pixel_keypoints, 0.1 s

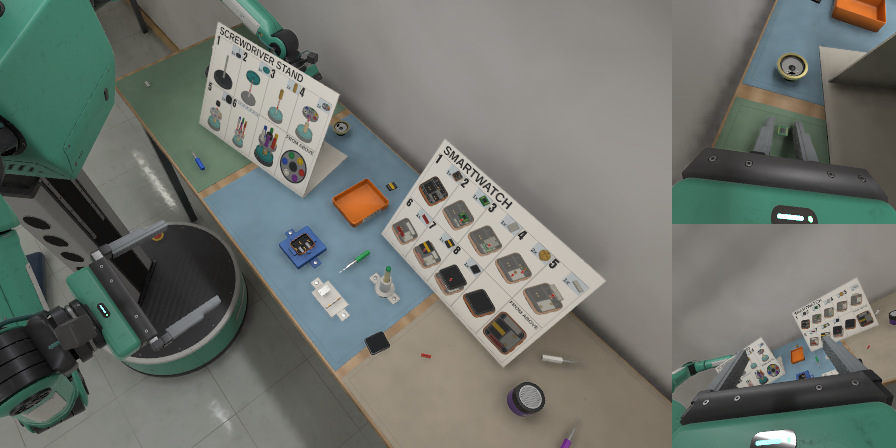R -198 55 593, 70 -48 54, 59 81 -5, 110. L -57 -345 1387, 46 80 39, -72 59 -37, 27. Base. Camera 1021, 1 -52 -85

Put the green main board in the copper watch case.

R258643500 L461275500476334501485325499 B500500500
